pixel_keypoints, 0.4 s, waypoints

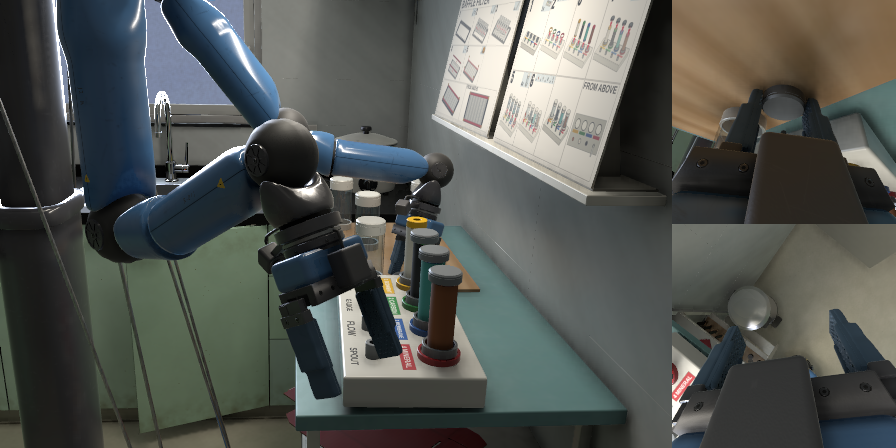R 22 140 611, 35 94 -3, -63 21 -75, 94. L 144 103 1276, -28 96 5, 66 23 -72, 46. Base. Camera 486, 2 -96 -28

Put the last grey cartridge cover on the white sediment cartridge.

R480540500 L572405477586493479559493465 B500500500
